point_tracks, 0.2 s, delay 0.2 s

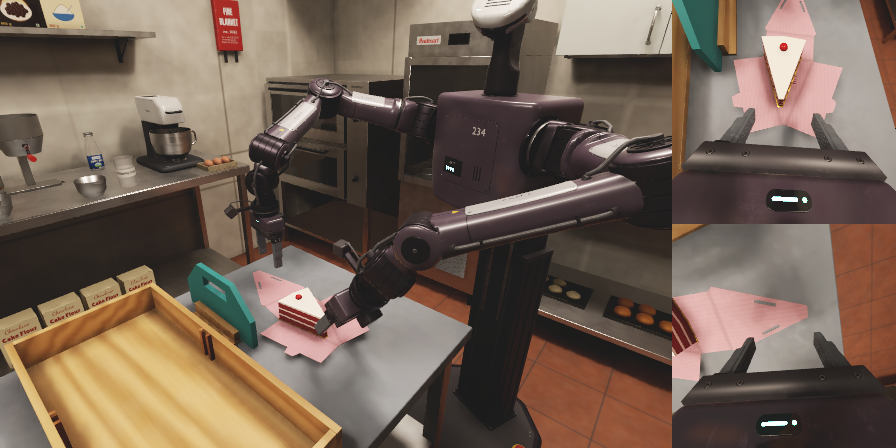R -176 85 996, 2 92 39, -57 -31 76, 84. L 6 186 739, -37 53 76, 78 -27 57, 82. Base. Camera 540, -1 -91 -41
0: (264.8, 213.0, 0.949)
1: (277.9, 262.6, 0.957)
2: (260.9, 247.8, 1.036)
10: (364.3, 293.3, 0.647)
11: (357.4, 307.0, 0.767)
12: (317.4, 328.0, 0.710)
base: (0.000, 0.000, 0.000)

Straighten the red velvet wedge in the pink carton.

0: (296.3, 212.4, 0.929)
1: (303.1, 259.9, 0.953)
2: (294.9, 250.5, 1.001)
10: (318.0, 253.7, 0.724)
11: (329.7, 291.3, 0.813)
12: (295.5, 307.7, 0.761)
